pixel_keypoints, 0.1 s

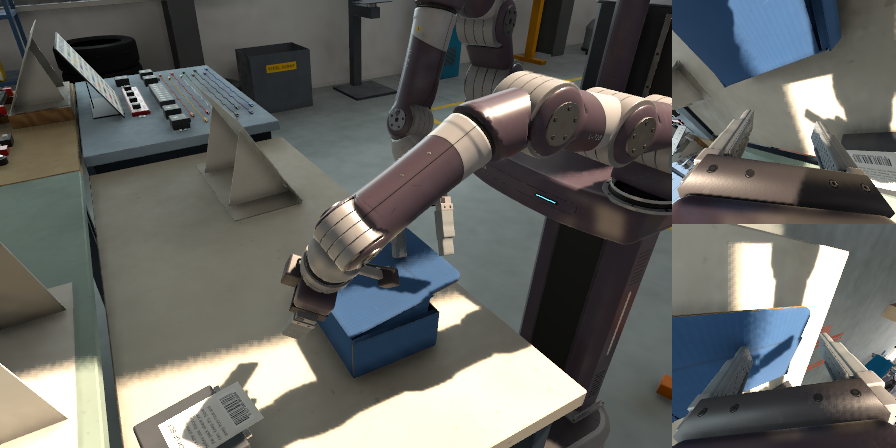R 147 44 804, 8 100 -4, 63 -9 -77, 93. L -54 119 702, -31 48 82, -18 82 -55, 81. Base. Camera 1404, -3 -86 -52

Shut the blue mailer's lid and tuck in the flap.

R578435502560540505612535500 L470544575442640563459546567 B500500500
